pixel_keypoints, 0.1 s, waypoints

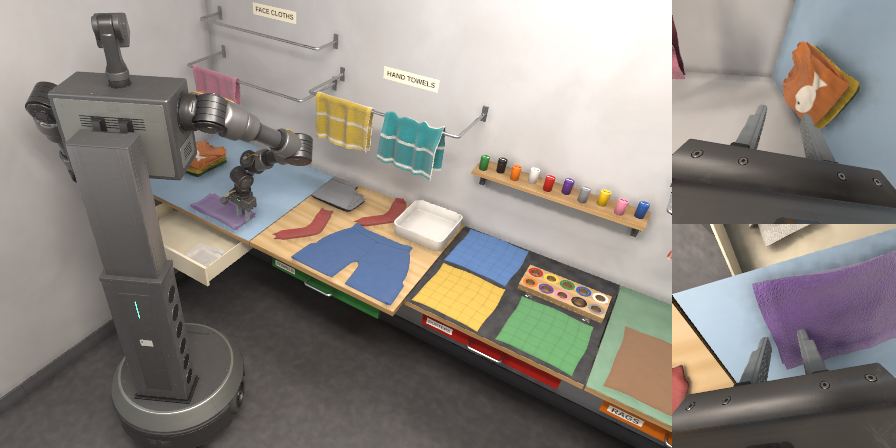R -386 -35 2203, -9 70 71, -80 -47 36, 36. L -686 -380 2331, 20 -9 98, -20 97 13, 45. Base. Camera 2112, 3 -80 -60

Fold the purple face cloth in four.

R407460504412496504402487504 L331368501344381501346359501 B500500500
